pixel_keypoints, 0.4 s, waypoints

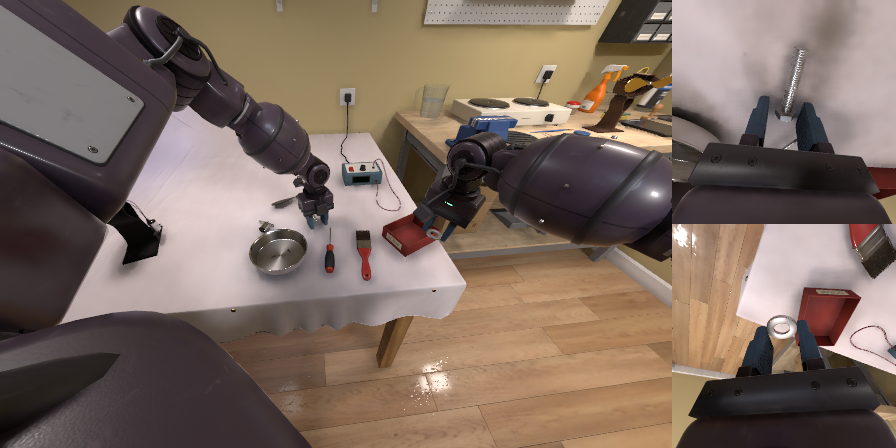R 229 9 501, -4 71 71, -72 -51 47, 32. L -60 -9 711, 0 76 65, 89 -29 34, 36. Camera 473, 0 -76 -65

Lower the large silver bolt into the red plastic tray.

R624438500605508515596501486 L478447502483494493478496510
